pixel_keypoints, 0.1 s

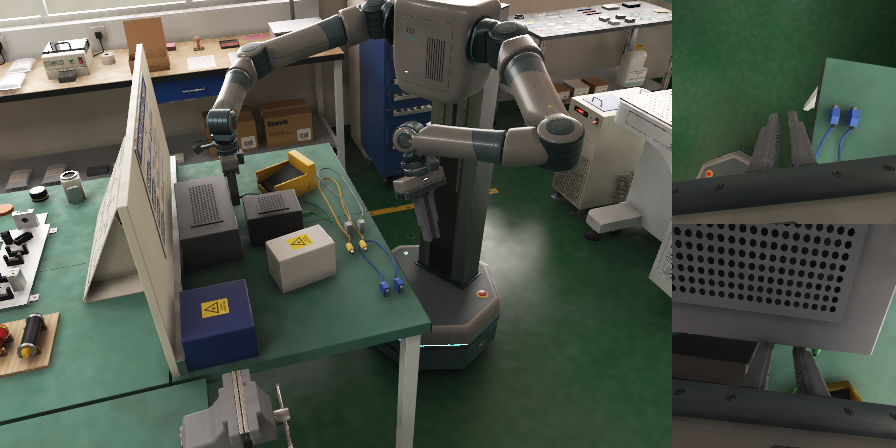R -313 -79 1681, 4 81 58, -27 -55 79, 28. L 245 28 1391, 25 93 26, -83 35 -43, 14. Base. Camera 968, -4 -82 -58

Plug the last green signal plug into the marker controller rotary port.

R394414492401471492399459492 L584449500588518500598511500
